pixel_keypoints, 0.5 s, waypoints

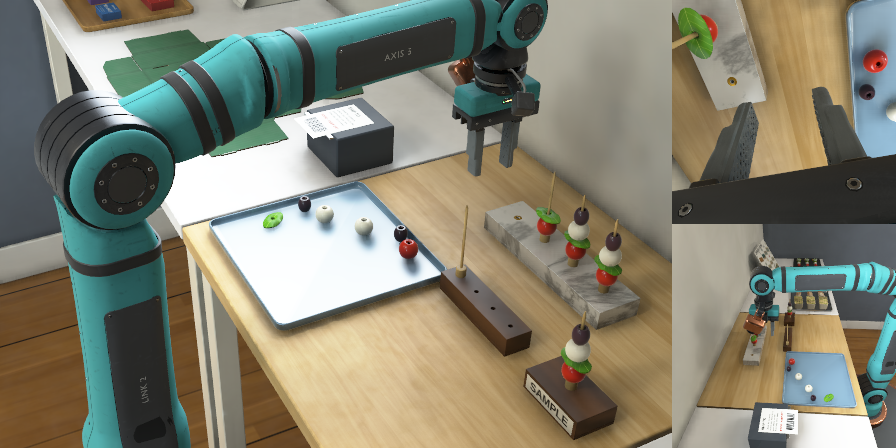R 219 -88 1329, 1 83 56, -90 26 -36, 43. Camera 834, 0 -82 -57

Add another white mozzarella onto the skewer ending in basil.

R529367566546463563509478564
